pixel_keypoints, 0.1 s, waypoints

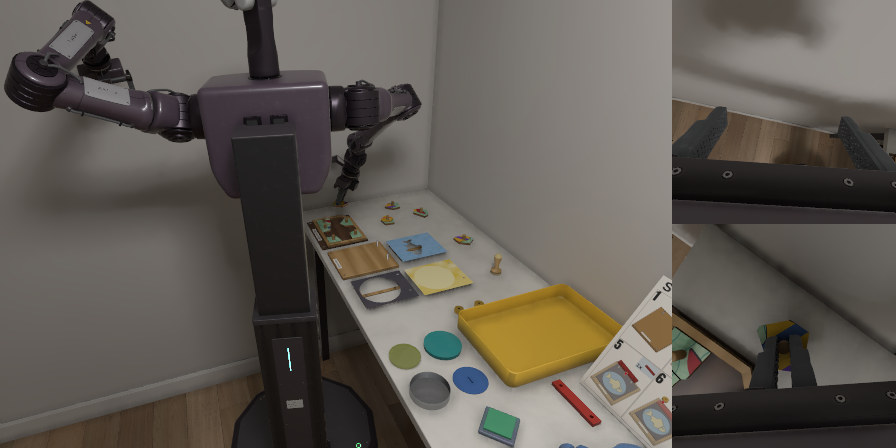R 16 -99 1814, -28 73 62, 52 -43 74, 11. L -662 -371 1329, -15 48 86, 89 -31 33, 110. Base. Camera 1668, -4 -87 -48

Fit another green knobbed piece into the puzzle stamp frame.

R510423477501459485504457479 L264264500299304500253319500 B500500500
